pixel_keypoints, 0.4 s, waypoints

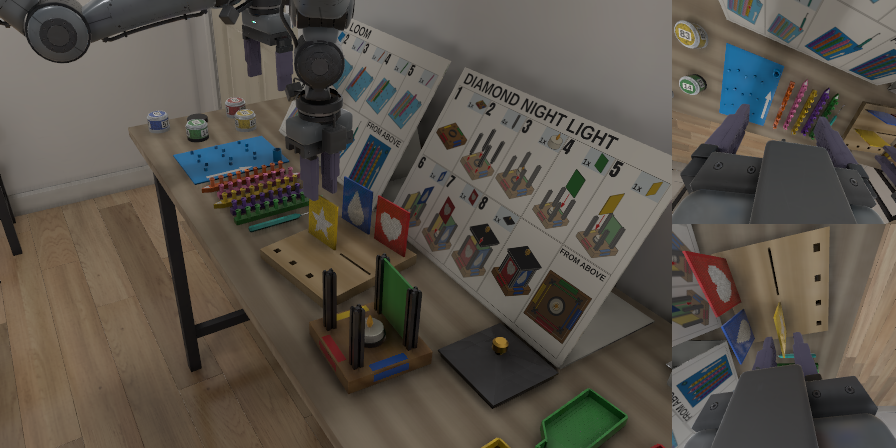R -25 -59 973, 0 85 53, -77 34 -54, 27. L -130 -287 1180, 0 84 54, 63 41 -65, 94. Base. Camera 592, 0 -84 -54

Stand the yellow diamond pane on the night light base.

R483401542495491538473506539 L429184500 B500500500
